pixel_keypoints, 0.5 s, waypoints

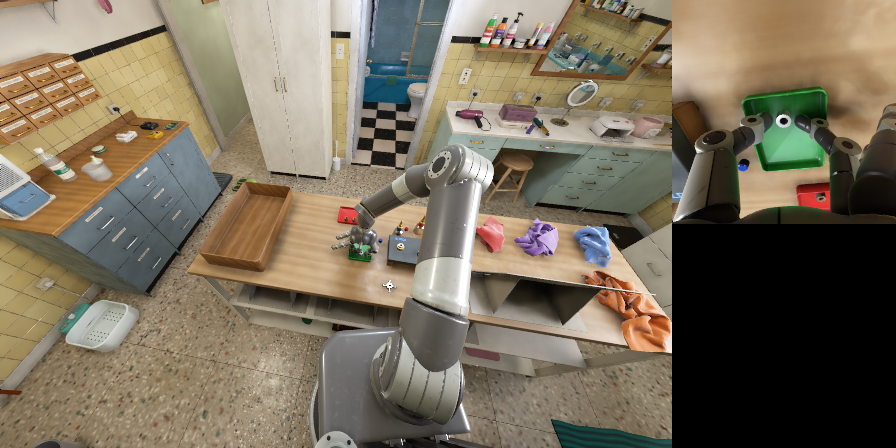R 118 128 1055, 0 64 77, -94 -26 22, 28, tips 0 -27 176, 30 125 157, 0 25 178, -30 124 157. Base. Camera 924, 0 -64 -77

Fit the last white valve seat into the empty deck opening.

R526516500527541502520538499t500505500i500500500m500495500r500500500 B500500501
